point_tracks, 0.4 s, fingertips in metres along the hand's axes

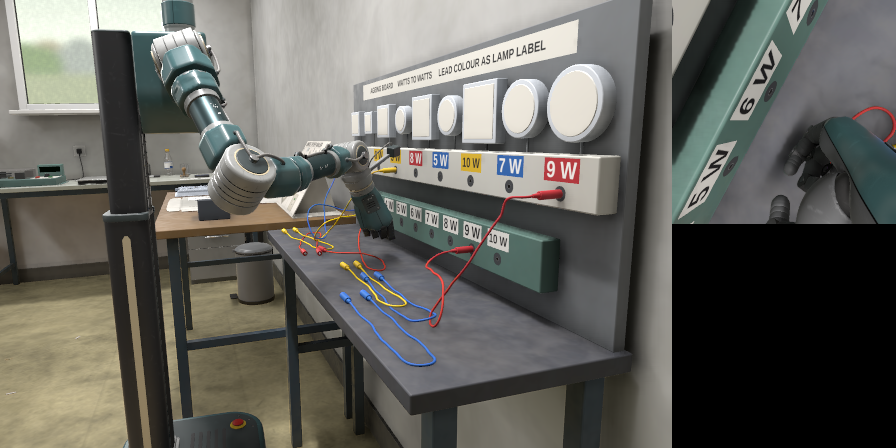R 118 8 1232, 17 41 89, 39 80 -45, 11, tips 17 29 106, 17 65 108, 7 44 74, -10 40 65, -21 39 60. Base. Camera 1085, -3 -98 -18
0: (377.5, 205.0, 1.125)
1: (379.4, 221.5, 1.239)
2: (384.7, 231.3, 1.225)
3 thumb: (0.017, 0.029, 0.106)
4 index: (0.017, 0.065, 0.108)
5 middle: (0.007, 0.044, 0.074)
6 ring: (-0.010, 0.040, 0.065)
7 little: (-0.021, 0.039, 0.060)
base: (0.000, 0.000, 0.000)

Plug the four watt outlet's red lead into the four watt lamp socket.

0: (342.1, 186.9, 1.145)
1: (345.6, 215.2, 1.247)
2: (353.2, 221.8, 1.230)
6 ring: (-0.010, 0.040, 0.066)
7 little: (-0.021, 0.039, 0.059)
